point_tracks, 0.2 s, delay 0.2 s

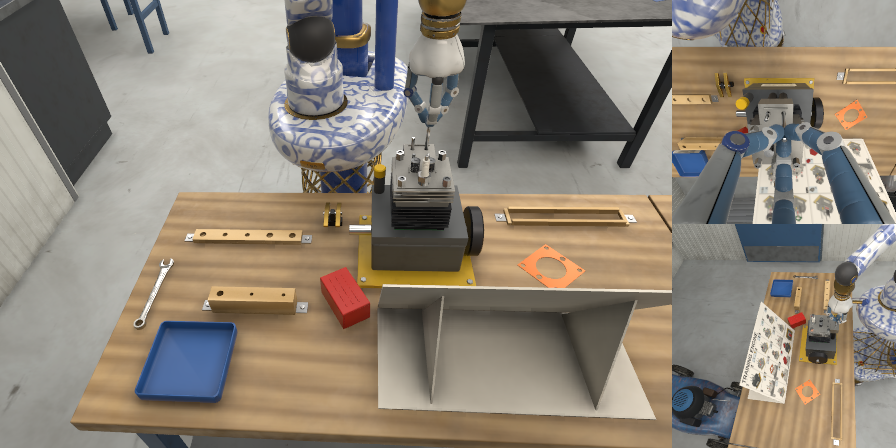R 168 -191 796, 5 71 70, 83 36 -42, 0, tips 0 -8 146, 8 4 146, -7 4 146. Base. Camera 1450, -4 -71 -70
0: (436.4, 49.3, 0.712)
1: (423.9, 114.2, 0.800)
2: (434.4, 117.1, 0.791)
3: (0.000, -0.008, 0.146)
4: (0.008, 0.004, 0.146)
5: (-0.007, 0.004, 0.146)
base: (0.000, 0.000, 0.000)

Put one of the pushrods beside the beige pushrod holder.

0: (439.6, -1.6, 0.655)
1: (425.7, 74.3, 0.743)
2: (437.0, 76.9, 0.735)
3: (0.000, 0.004, 0.139)
4: (-0.008, -0.004, 0.136)
5: (0.009, -0.005, 0.135)
